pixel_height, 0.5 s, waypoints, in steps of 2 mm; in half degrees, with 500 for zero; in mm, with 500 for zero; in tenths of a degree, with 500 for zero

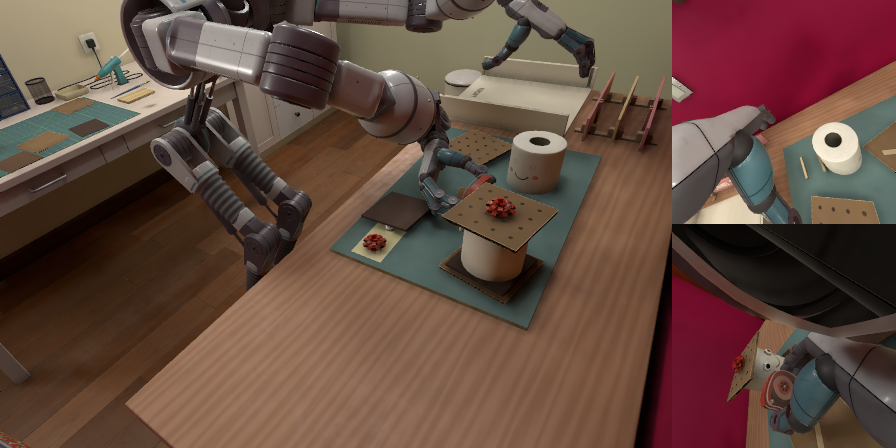R 232 513 731, 64 11 -76, -75 34 -57, 66, tips 18 13 153, 30 99 155, 6 100 154. L 415 374 975, 0 100 0, -88 0 47, 119, tips 21 44 130, 30 -160 130, 6 -160 132. Base. Camera 1396, -6 61 79, 100 9 0

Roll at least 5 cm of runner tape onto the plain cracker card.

R444192454545510479485t502511500i500496500m500494499 L532074511t499501500i500501500m500500500 B500500500
